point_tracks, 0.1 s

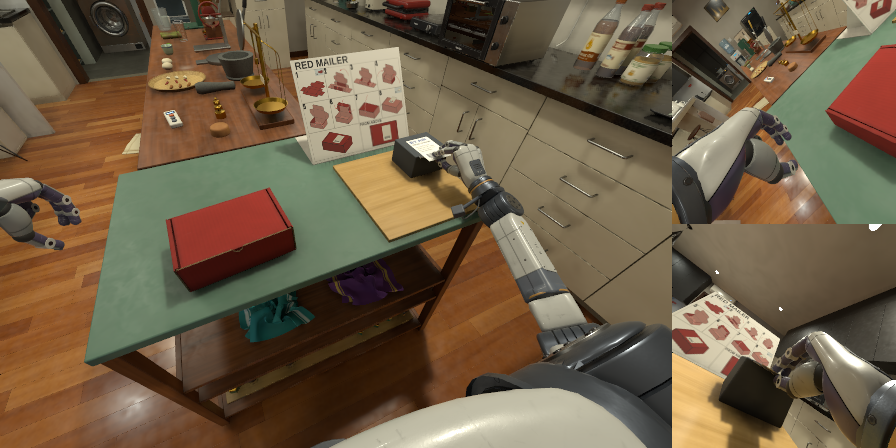R 288 -189 760, -36 -36 86, -14 -89 -43, 1, tips 15 38 125, 25 53 126, 6 53 126, -10 40 66, -21 39 59. L -452 11 449, -2 56 83, 14 82 -55, 32, tips 15 -23 125, 24 -70 125, 6 -70 125, -10 -40 66, -22 -39 59. Base. Camera 1288, 0 -69 -72
0: (472.5, 162.4, 0.657)
1: (438.3, 158.8, 0.764)
2: (438.5, 151.4, 0.756)
3: (0.015, 0.038, 0.125)
4: (0.025, 0.053, 0.126)
5: (0.006, 0.053, 0.126)
6: (-0.010, 0.040, 0.066)
7: (-0.021, 0.039, 0.059)
10: (-16.2, 179.1, 0.349)
11: (53.2, 243.2, 0.434)
12: (66.3, 216.8, 0.463)
13: (0.015, -0.023, 0.125)
14: (0.024, -0.070, 0.125)
15: (0.006, -0.070, 0.125)
16: (-0.010, -0.040, 0.066)
17: (-0.022, -0.039, 0.059)
base: (0.000, 0.000, 0.000)

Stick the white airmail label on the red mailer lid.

0: (475.0, 156.7, 0.645)
1: (439.9, 153.9, 0.753)
2: (440.1, 146.4, 0.744)
3: (0.016, 0.043, 0.123)
4: (0.023, 0.049, 0.125)
5: (0.006, 0.051, 0.124)
6: (-0.010, 0.040, 0.065)
10: (-15.8, 179.3, 0.350)
11: (53.5, 243.4, 0.435)
12: (66.7, 216.8, 0.463)
15: (0.006, -0.071, 0.125)
16: (-0.010, -0.040, 0.065)
17: (-0.022, -0.040, 0.058)
